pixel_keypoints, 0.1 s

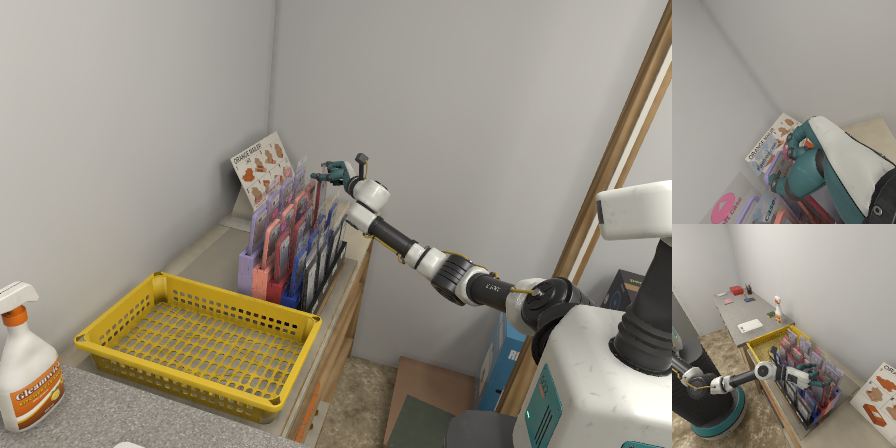R -52 -158 1340, -94 -6 34, 31 -56 77, 40, tips 15 18 124, 21 42 64, 4 104 126, -10 38 59, -21 38 54. Base. Camera 1650, 13 -88 -45

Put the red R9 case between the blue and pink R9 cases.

R520424502478428506484418498t499509499i500500500m500491501r500500500l501500500 B500500500
